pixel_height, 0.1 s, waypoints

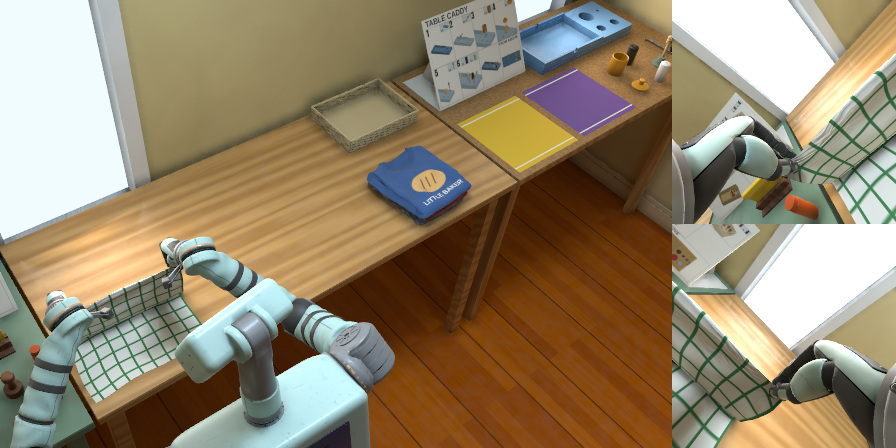R -317 1335 1089, -14 98 16, -58 -22 78, 0, tips 11 31 105, 15 42 105, 4 41 106. L -526 1336 931, -14 98 17, 59 22 -78, 0, tips 12 -32 105, 17 -43 106, 2 -39 106. Base. Camera 1491, 4 73 68, 100 -6 0

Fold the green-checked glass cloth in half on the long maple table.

R173271146499500499501t502519493i501488495m501494497 L067323145499500499500t502483494i500513495m502505497 B500500500
